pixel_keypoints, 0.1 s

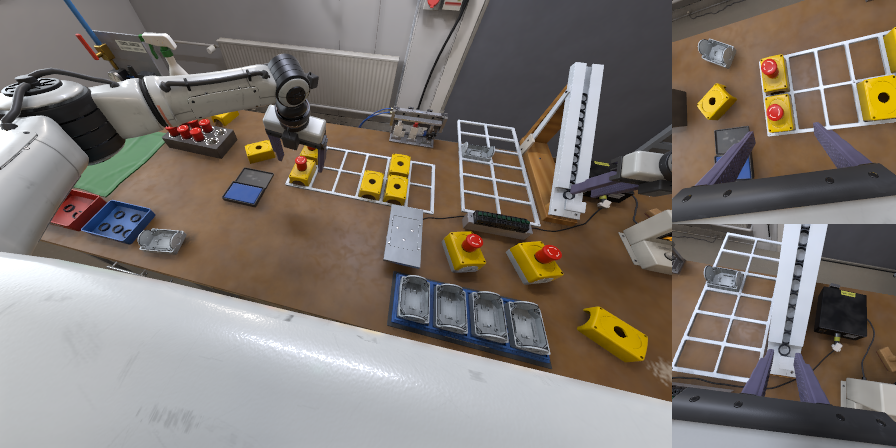R 647 -86 577, 10 11 99, 97 20 -13, 37. L -99 -178 635, -7 26 96, 96 28 -1, 108. Base. Head 13 57. Camera 546, 0 -54 -84

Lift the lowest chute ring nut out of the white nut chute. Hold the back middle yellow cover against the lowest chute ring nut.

R807426501736446500761452500 L446353534473396538429388520 B500500500
